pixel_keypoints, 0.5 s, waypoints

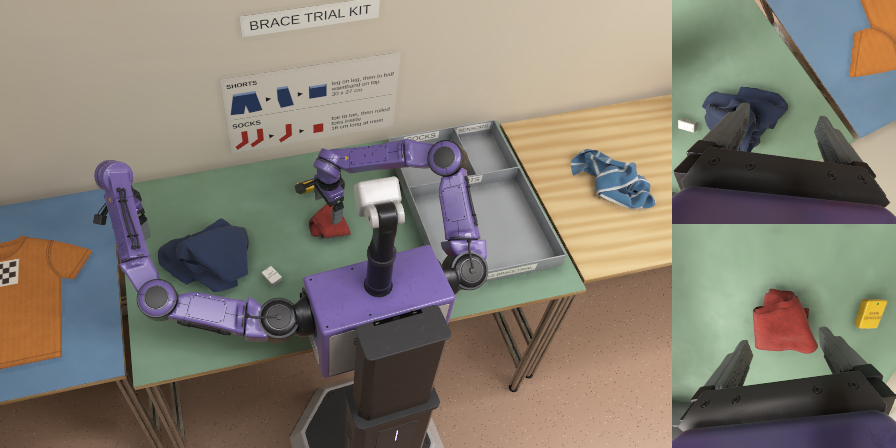R -24 -50 2132, -3 57 82, -51 -71 48, 94. L -557 6 1924, -1 60 80, -80 -49 36, 92. Base. Camera 1770, 1 -60 -80

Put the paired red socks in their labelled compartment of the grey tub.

R491465522499518522481478521 L287461500 B500500500
